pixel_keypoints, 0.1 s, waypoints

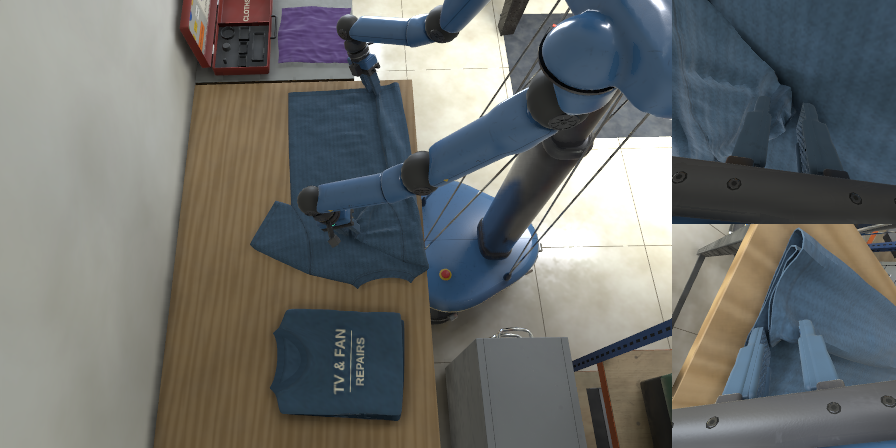R 124 -448 1786, 38 66 65, 60 36 -72, 29. L 44 16 1587, 48 34 81, -88 20 44, 27. Base. Camera 1499, -3 -39 -92

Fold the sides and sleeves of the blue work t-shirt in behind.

R524247497529291500541296496 L493484497506508498520504498 B500500500
